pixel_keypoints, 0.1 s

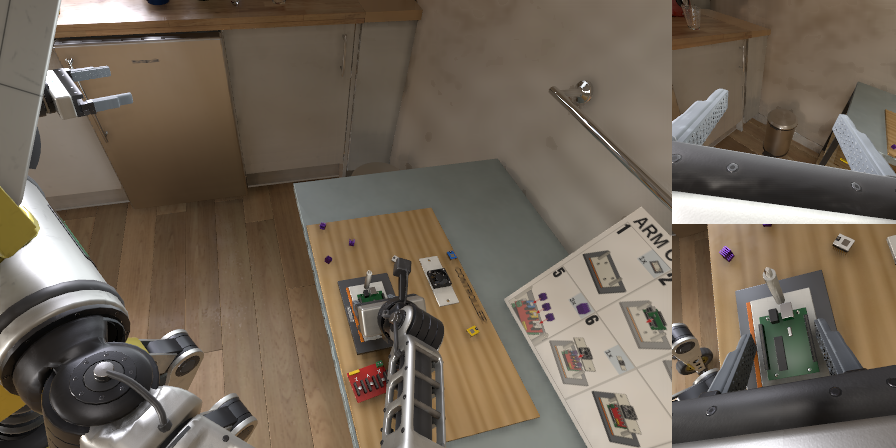R 75 155 766, -19 1 98, 97 -14 19, 62. L -469 -295 835, 75 -37 55, 64 63 -44, 110. Base. Camera 726, 5 -64 -76

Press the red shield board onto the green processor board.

R557632485517616489558607487 L215308500 B500500500
